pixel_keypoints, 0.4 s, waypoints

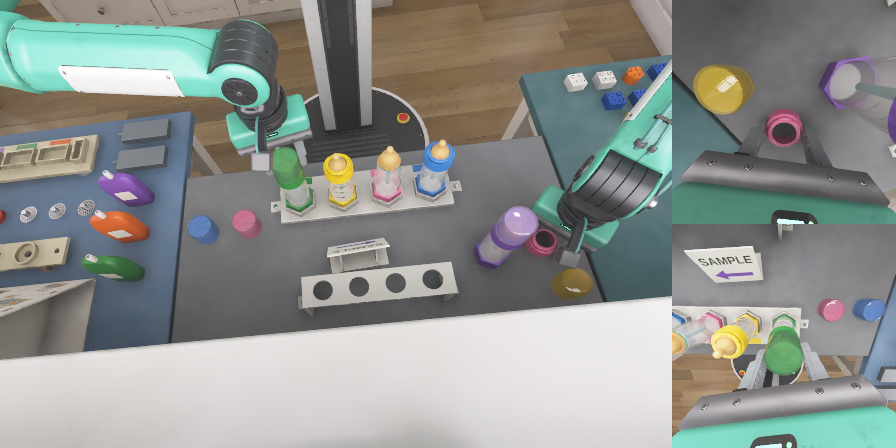R -87 -105 610, 9 38 92, -96 28 -2, 49. L 381 29 661, 9 39 92, -77 -56 31, 52. Base. Camera 672, -9 -38 -92

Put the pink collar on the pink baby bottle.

R427333489465396490431411491 L739482500689508499722538502 B500500500
